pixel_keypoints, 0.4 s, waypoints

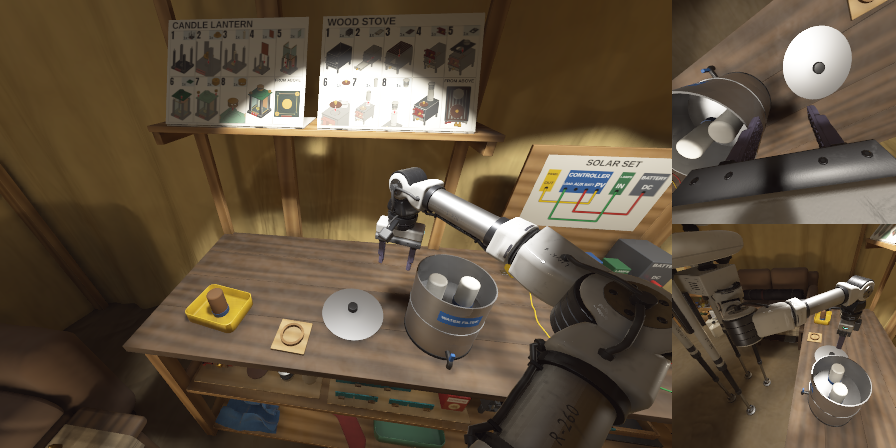R 159 101 647, 0 85 53, -91 -21 34, 63. Base. Camera 677, 0 -84 -54

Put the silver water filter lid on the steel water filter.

R540517558548562597524575507 B500500500
